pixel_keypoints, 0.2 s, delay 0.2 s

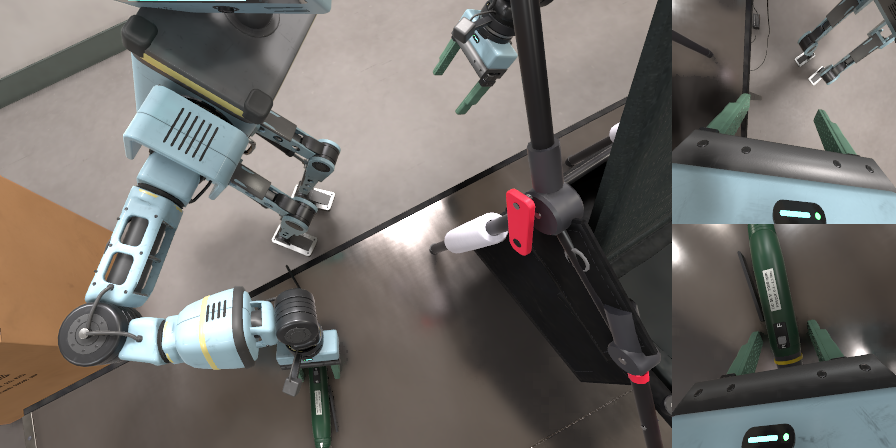R -36 303 772, 15 72 68, -99 13 8, 64. L 219 -257 719, -30 47 83, -32 -87 37, 90. Camera 834, -13 -36 -93

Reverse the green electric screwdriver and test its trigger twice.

R469671487503714488458720489 L654212500
